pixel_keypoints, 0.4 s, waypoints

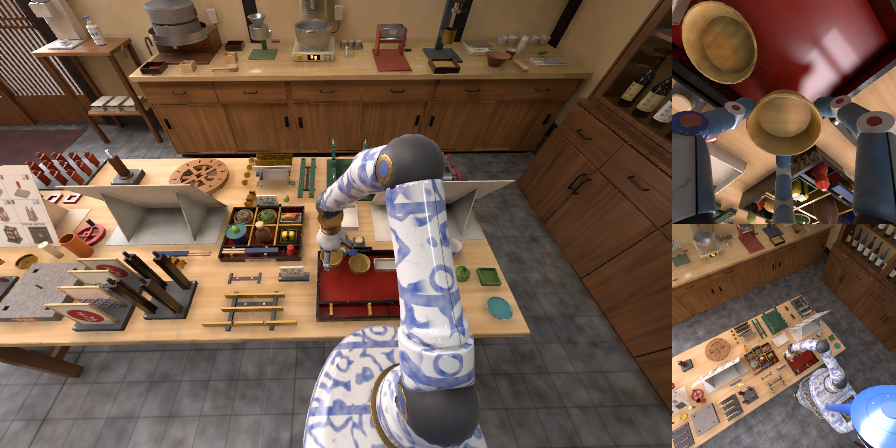R -14 106 879, 1 63 77, -96 21 -16, 67, tips 0 -41 146, 36 21 146, -36 20 146. Base. Camera 825, 0 -63 -77

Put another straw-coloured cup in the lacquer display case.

R494516507505543505485551508t500508499i489494498m511495498
